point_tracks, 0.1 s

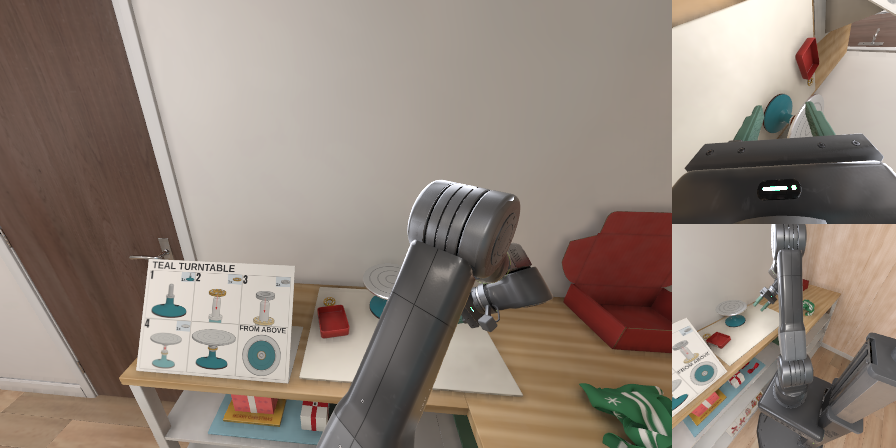R 261 237 696, -67 43 60, -62 -78 -12, 60. Base. Camera 1554, 0 -91 -41
0: (476.8, 299.9, 0.623)
1: (440.7, 322.3, 0.701)
2: (423.5, 300.2, 0.691)
base: (0.000, 0.000, 0.000)

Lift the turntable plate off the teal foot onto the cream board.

0: (476.7, 305.8, 0.630)
1: (437.0, 321.6, 0.714)
2: (423.7, 298.1, 0.701)
